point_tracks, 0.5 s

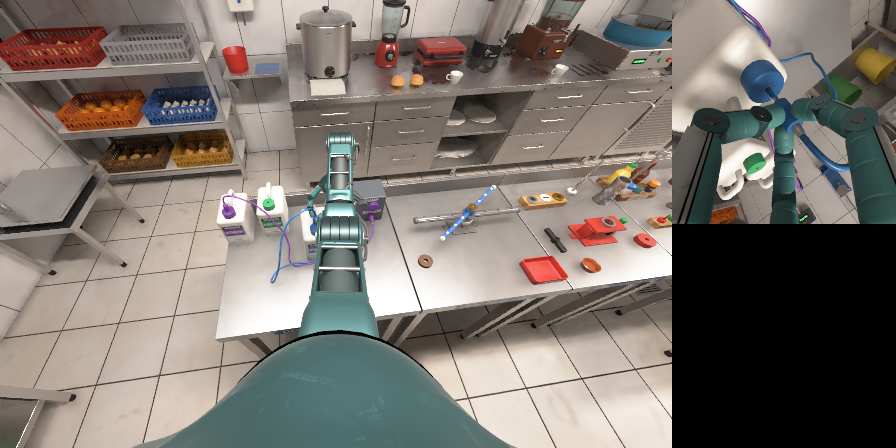R -56 -22 786, -50 75 43, -66 0 -75, 10, tips 0 -8 148, 14 8 151, -14 8 151. Base. Camera 829, 0 -61 -79
0: (336.3, 184.1, 0.734)
1: (320.4, 215.9, 0.798)
2: (313.4, 215.7, 0.775)
3: (0.000, -0.008, 0.148)
4: (0.014, 0.008, 0.151)
5: (-0.014, 0.008, 0.151)
base: (0.000, 0.000, 0.000)

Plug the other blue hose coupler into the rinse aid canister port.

0: (336.4, 187.0, 0.743)
1: (319.6, 218.3, 0.803)
2: (315.0, 218.2, 0.788)
3: (0.000, -0.005, 0.147)
4: (-0.015, -0.001, 0.132)
5: (0.014, 0.000, 0.134)
